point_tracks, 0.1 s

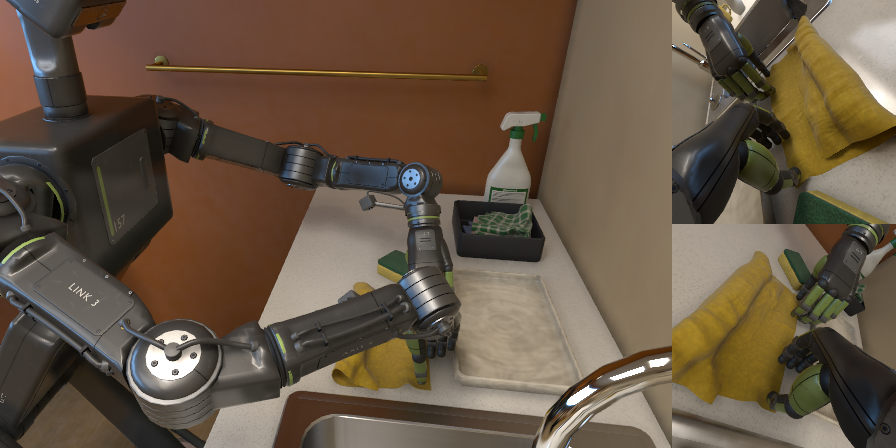R 137 218 790, 9 89 44, 23 -45 86, 42, tips 15 18 124, 21 75 126, 4 75 125, -12 76 122, -28 78 109. L 158 142 937, 11 88 46, 5 -46 88, 42, tips 15 -19 124, 21 -75 125, 4 -76 125, -12 -76 121, -27 -78 109. Base. Camera 1483, 0 -89 -46
0: (420.7, 298.6, 0.737)
1: (420.3, 375.6, 0.763)
2: (423.4, 348.6, 0.817)
3: (0.015, 0.018, 0.124)
4: (0.021, 0.075, 0.126)
5: (0.004, 0.075, 0.125)
6: (-0.012, 0.076, 0.122)
7: (-0.028, 0.078, 0.109)
10: (417.8, 243.7, 0.882)
11: (418.2, 289.7, 0.964)
12: (421.4, 309.5, 0.909)
13: (0.015, -0.019, 0.124)
14: (0.021, -0.075, 0.125)
15: (0.004, -0.076, 0.125)
16: (-0.012, -0.076, 0.121)
17: (-0.027, -0.078, 0.109)
base: (0.000, 0.000, 0.000)

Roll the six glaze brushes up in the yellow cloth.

0: (420.3, 301.8, 0.740)
1: (419.9, 378.5, 0.766)
2: (423.0, 351.2, 0.819)
7: (-0.027, 0.078, 0.109)
10: (417.4, 246.6, 0.885)
11: (417.9, 292.3, 0.967)
12: (421.0, 312.1, 0.912)
14: (0.021, -0.076, 0.125)
16: (-0.013, -0.075, 0.121)
